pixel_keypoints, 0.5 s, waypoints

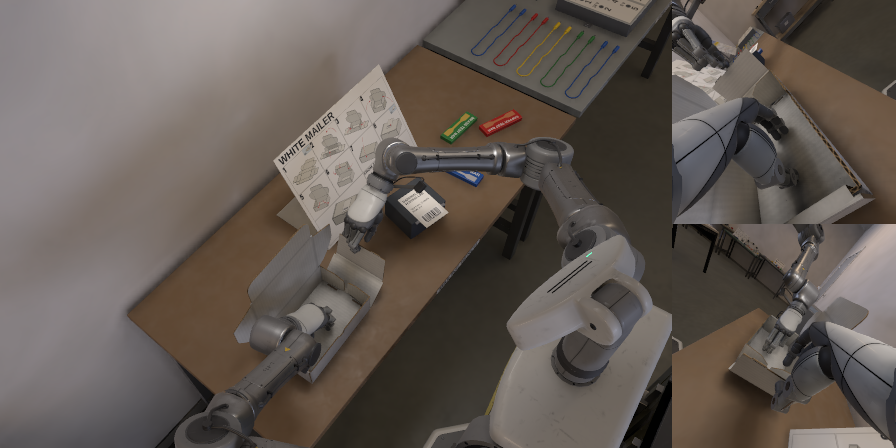R 63 51 1473, -10 72 69, -60 51 -62, 14, tips 16 29 122, 18 72 124, 7 47 78, -11 43 71. L -52 272 1466, 0 50 86, -64 66 -39, 58, tips 13 -16 134, 26 -91 135, 7 -89 135, -11 -44 70. Base. Camera 1376, -7 -56 -82

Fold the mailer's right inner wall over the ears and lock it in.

R543457490542504493536513497t500500500i500500500m500500501r500500500 L476644507465690504488652507t499502500i500501500m500501500r500500500 B500500500
